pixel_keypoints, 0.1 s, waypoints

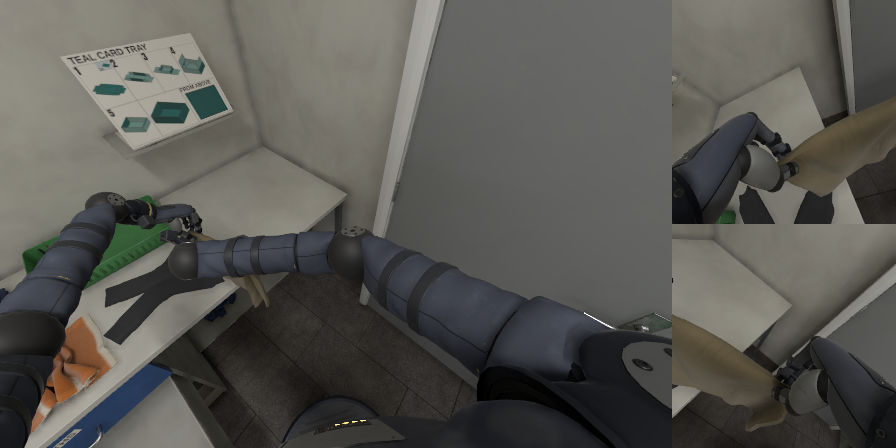R -257 105 673, -11 58 81, 50 -67 55, 3, tips 16 33 124, 22 50 126, 4 50 124, -13 48 122, -27 49 110. L -428 29 736, 14 68 72, -49 68 -55, 4, tips 19 -31 124, 22 -51 126, 7 -49 126, -13 -47 122, -28 -49 109. Base. Head -14 49. Camera 1223, 0 -65 -76

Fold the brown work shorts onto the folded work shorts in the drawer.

R399523480407560487411553480t504537482i496477488m500491496r501499500l500500500 L335470481359516488363511481t501461481i497524487m498512493r500501500l500500500 B438504422 E497499
